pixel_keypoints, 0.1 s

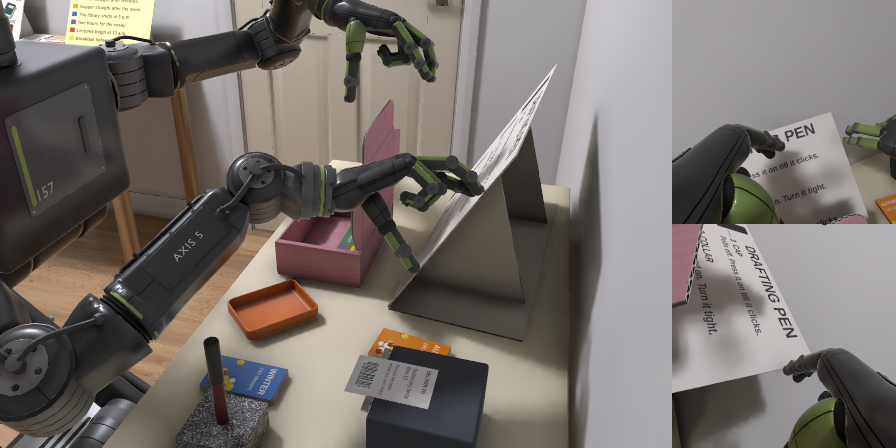R 125 2 751, 78 63 4, 62 -78 13, 96, tips 15 -12 123, 23 106 124, 6 106 125, -10 40 66, -22 39 60. L 73 -197 888, 18 98 -2, -88 17 44, 96, tips 15 12 123, 23 -106 124, 6 -106 125, -10 -40 67, -21 -39 59. Base. Camera 561, -2 -87 -49

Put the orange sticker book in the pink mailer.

R544409503557570541636491518t500500500i500500500m500500500r500500500l500500500 L535165500t500500500i500500500r500500500l500500500
